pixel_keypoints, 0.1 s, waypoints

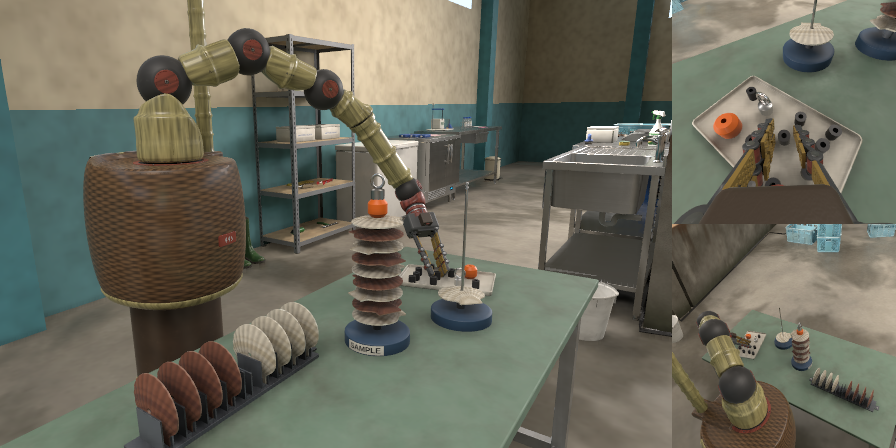R 289 128 1388, 22 84 -49, -95 7 -29, 30. Base. Camera 490, -2 -97 -24

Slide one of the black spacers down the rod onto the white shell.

R586512500604564498594565502 B499499500
